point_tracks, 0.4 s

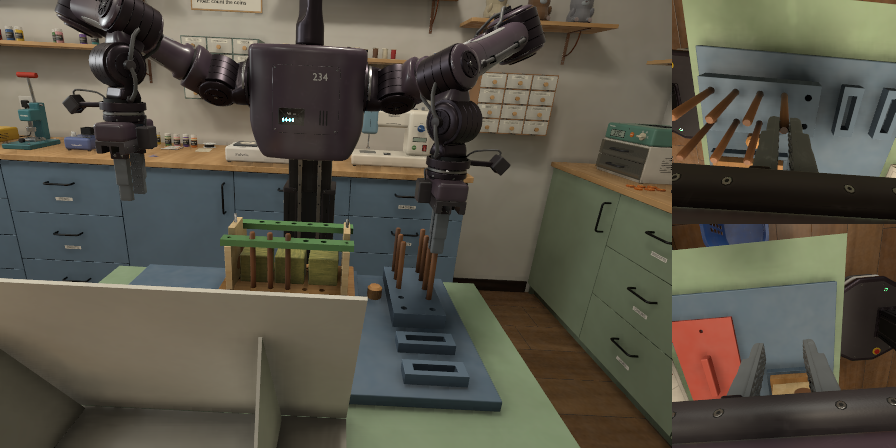R -361 -60 712, -5 94 33, 2 -33 94, 36. L 175 35 697, -5 94 33, -2 33 -94, 9. Base. Camera 409, 5 -94 -33
0: (124.2, 120.2, 0.673)
1: (124.6, 193.4, 0.686)
2: (140.2, 185.5, 0.739)
10: (444.9, 175.9, 0.657)
11: (436.9, 246.4, 0.683)
12: (433.4, 240.2, 0.710)
base: (0.000, 0.000, 0.000)

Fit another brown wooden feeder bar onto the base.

0: (124.4, 120.0, 0.673)
1: (124.8, 193.2, 0.686)
2: (140.4, 185.3, 0.739)
10: (439.9, 141.5, 0.639)
11: (431.3, 214.6, 0.670)
12: (429.0, 210.9, 0.689)
